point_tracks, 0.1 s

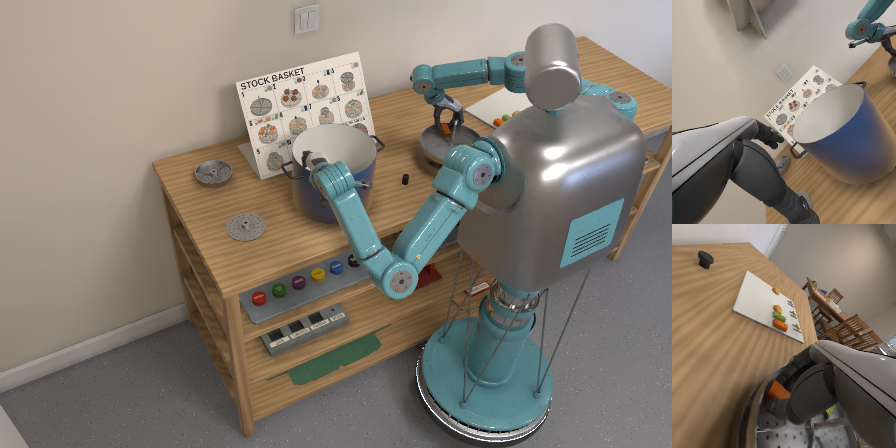R 356 -317 2057, -3 71 71, 99 -10 14, 21, tips 15 29 124, 21 64 126, 4 65 125. L -49 -103 1573, -15 44 89, 30 87 -38, 96, tips 15 12 123, 21 -106 124, 4 -106 125. Base. Camera 2128, 3 -71 -70
0: (450.2, 94.5, 1.972)
1: (438.2, 126.3, 2.054)
2: (450.3, 125.3, 2.060)
3: (0.015, 0.029, 0.124)
4: (0.021, 0.064, 0.126)
5: (0.004, 0.065, 0.125)
10: (321.4, 156.1, 1.467)
11: (322.2, 201.7, 1.551)
12: (308.6, 162.2, 1.595)
13: (0.015, 0.012, 0.123)
14: (0.021, -0.106, 0.124)
15: (0.004, -0.106, 0.125)
base: (0.000, 0.000, 0.000)

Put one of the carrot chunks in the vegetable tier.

0: (450.3, 94.4, 1.972)
1: (440.4, 126.0, 2.055)
2: (448.1, 125.4, 2.059)
3: (0.016, 0.037, 0.122)
4: (0.021, 0.058, 0.125)
5: (0.004, 0.062, 0.124)
